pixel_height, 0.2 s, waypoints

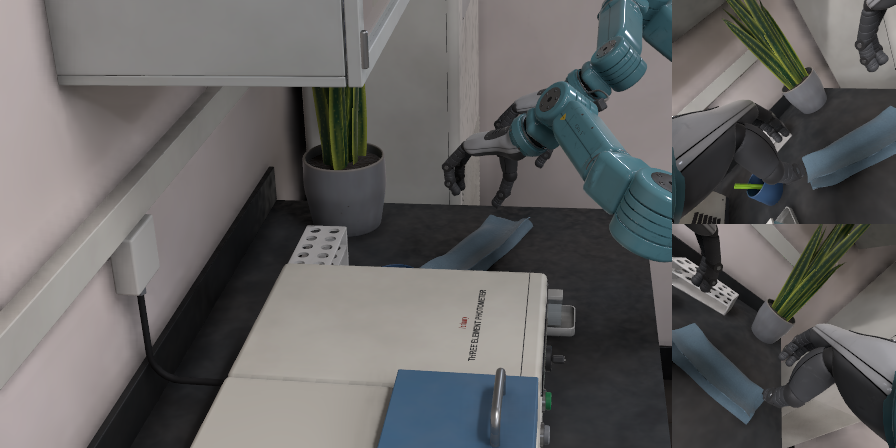R 275 717 1775, -25 97 5, -87 -25 43, 50, tips 15 15 124, 21 79 125, 4 80 125. L 183 715 1618, -18 97 19, 85 25 -47, 49, tips 15 -15 124, 21 -79 125, 4 -80 125. Camera 872, -2 42 91, 100 6 0

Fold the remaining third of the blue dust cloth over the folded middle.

done
